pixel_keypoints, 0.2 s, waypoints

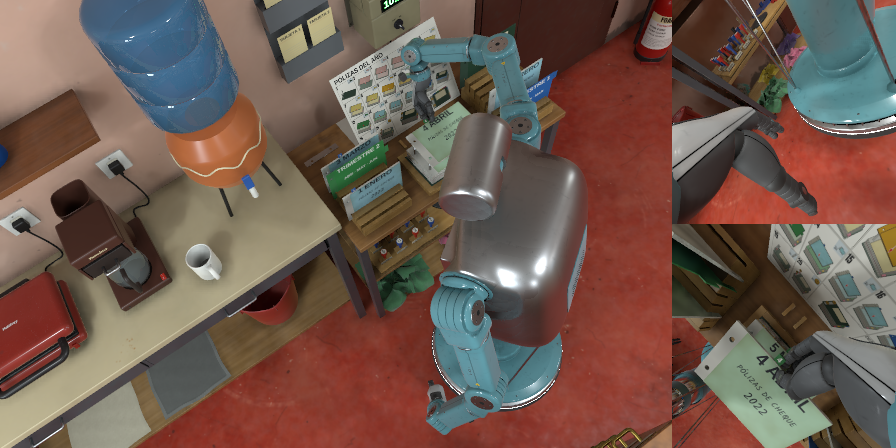R 318 -341 1801, 55 83 -7, -19 21 96, 0, tips 18 54 117, 22 67 127, 4 64 127. L 341 593 1828, 19 59 79, 15 78 -61, 96, tips 15 12 123, 21 -106 124, 4 -106 125. Base. Camera 2327, -17 -47 -87

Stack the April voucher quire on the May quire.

R576300504598343504595347504t501513492i500490498m500494498 L600748500607793500597742500t500500500 B500500500
